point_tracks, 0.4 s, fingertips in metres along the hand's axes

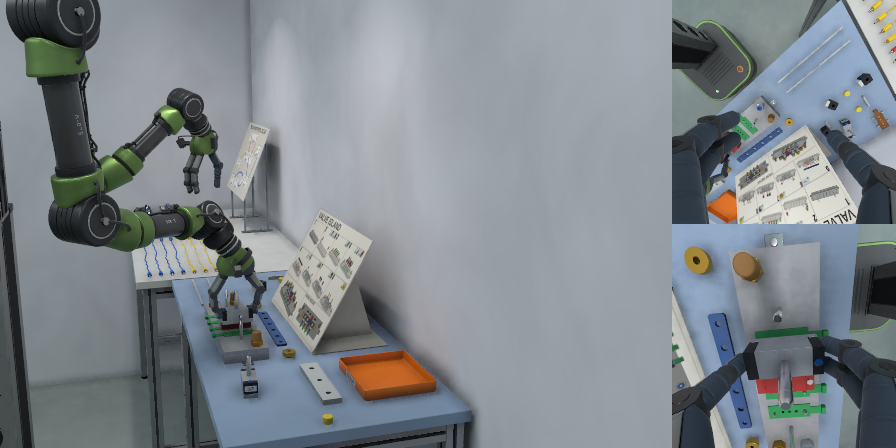R -239 206 1743, 0 98 19, -95 6 -29, 68, tips 0 -43 145, 12 43 147, -12 43 147. L -361 -107 1994, 0 98 21, 47 -18 86, 87, tips 0 53 146, 12 -51 147, -12 -51 147. Base. Camera 1453, 0 -98 -21
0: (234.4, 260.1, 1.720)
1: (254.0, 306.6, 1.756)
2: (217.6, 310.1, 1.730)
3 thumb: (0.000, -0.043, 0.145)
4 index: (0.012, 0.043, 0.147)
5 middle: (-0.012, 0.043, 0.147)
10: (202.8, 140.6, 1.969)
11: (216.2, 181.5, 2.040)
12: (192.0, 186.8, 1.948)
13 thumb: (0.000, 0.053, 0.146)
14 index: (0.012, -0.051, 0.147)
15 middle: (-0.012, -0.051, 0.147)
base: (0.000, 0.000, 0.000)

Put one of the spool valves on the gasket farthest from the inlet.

0: (234.7, 265.2, 1.722)
1: (251.1, 311.7, 1.757)
2: (220.9, 314.7, 1.735)
3 thumb: (0.000, -0.025, 0.143)
4 index: (0.012, 0.028, 0.146)
5 middle: (-0.012, 0.028, 0.146)
10: (202.7, 140.5, 1.969)
11: (216.2, 181.5, 2.040)
12: (191.9, 186.8, 1.947)
14 index: (0.012, -0.052, 0.146)
15 middle: (-0.012, -0.052, 0.147)
